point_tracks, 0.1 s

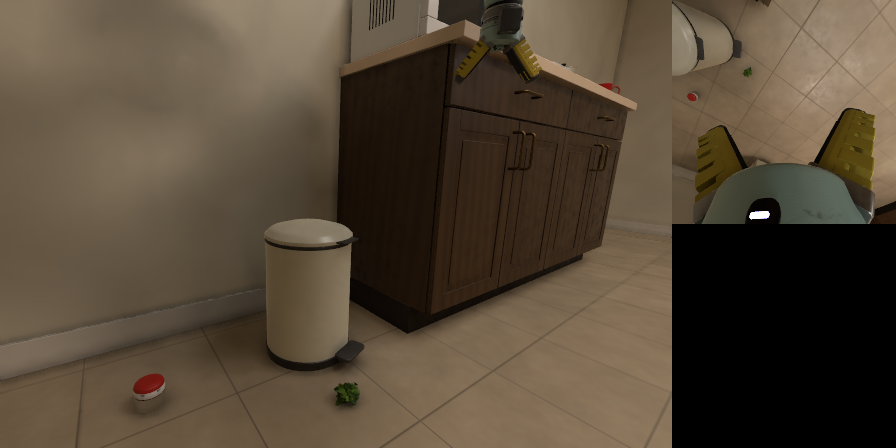R 303 -271 602, -3 98 20, 99 6 -16, 87. Camera 557, 3 -98 -20
0: (501.6, 11.5, 0.578)
1: (464.1, 81.6, 0.610)
2: (523.6, 80.9, 0.594)

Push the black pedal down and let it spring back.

0: (500.0, 24.7, 0.583)
1: (462.8, 93.6, 0.615)
2: (521.9, 93.3, 0.598)
